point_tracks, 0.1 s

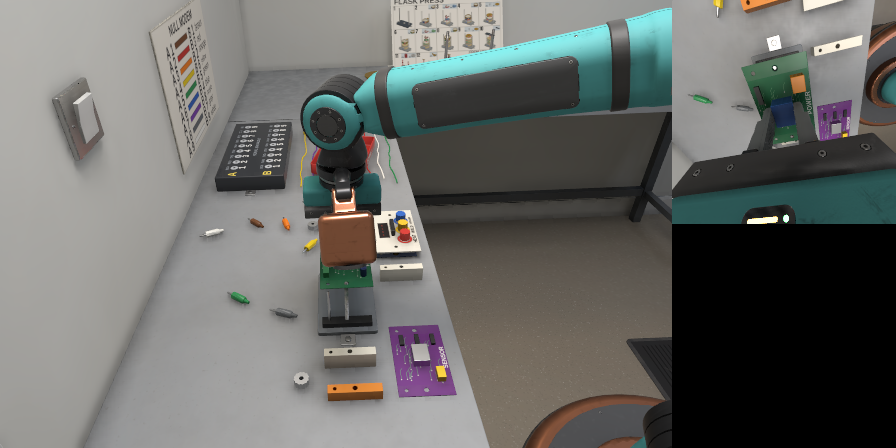R 12 38 757, 4 83 56, 100 -5 0, 27. Base. Camera 1372, -4 -83 -56
0: (340.5, 180.5, 0.690)
1: (328.0, 247.7, 0.757)
2: (357.7, 246.3, 0.757)
base: (0.000, 0.000, 0.000)

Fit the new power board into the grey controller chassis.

0: (341.1, 186.6, 0.695)
1: (331.7, 252.6, 0.762)
2: (355.1, 251.5, 0.763)
